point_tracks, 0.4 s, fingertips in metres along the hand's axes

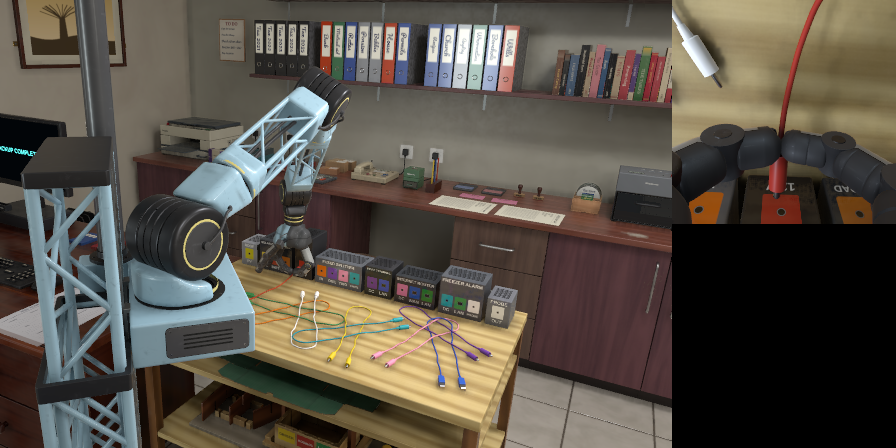R -141 160 1819, -5 93 35, -90 -20 39, 0, tips 0 -14 158, 30 107 169, 0 8 160, -30 107 169. Base. Camera 1565, 4 -95 -31
0: (292.3, 238.3, 1.777)
1: (294.0, 273.3, 1.815)
2: (288.7, 271.9, 1.823)
3 thumb: (0.000, -0.014, 0.158)
4 index: (0.030, 0.107, 0.169)
5 middle: (0.000, 0.008, 0.160)
6 ring: (-0.030, 0.107, 0.169)
base: (0.000, 0.000, 0.000)

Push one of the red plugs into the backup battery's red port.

0: (292.6, 238.6, 1.780)
1: (294.8, 273.5, 1.818)
2: (289.3, 272.1, 1.826)
3 thumb: (0.000, -0.012, 0.157)
4 index: (0.030, 0.107, 0.170)
5 middle: (0.000, 0.005, 0.158)
6 ring: (-0.030, 0.107, 0.170)
